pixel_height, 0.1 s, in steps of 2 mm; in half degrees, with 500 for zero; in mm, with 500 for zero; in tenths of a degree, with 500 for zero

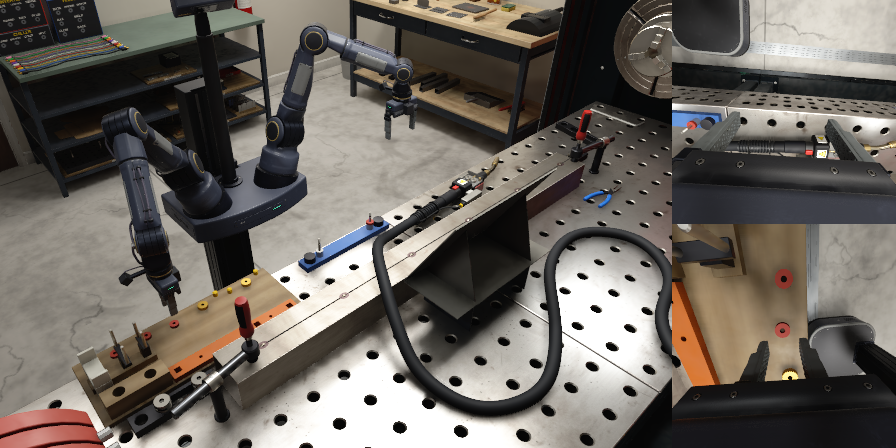R -482 1051 1070, -1 100 0, -64 0 77, 38. L 210 889 1779, 0 100 0, 77 0 64, 110. Base. Camera 1988, -1 59 81, 100 2 0

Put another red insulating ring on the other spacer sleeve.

R169306468 L399130550500500500500 B500500500
